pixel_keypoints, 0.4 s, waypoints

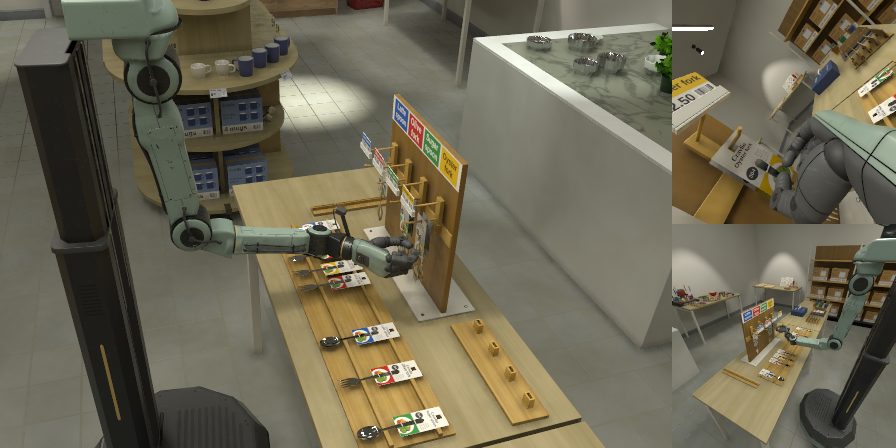R 209 65 1723, 95 -15 27, 31 57 -76, 2, tips 22 41 128, 24 71 130, 8 53 86, -13 49 79. Base. Camera 1201, 2 -83 -55

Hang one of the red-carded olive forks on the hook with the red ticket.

R523557489563547495568557491t500500500i500500500m500500502r500500501 B500500500
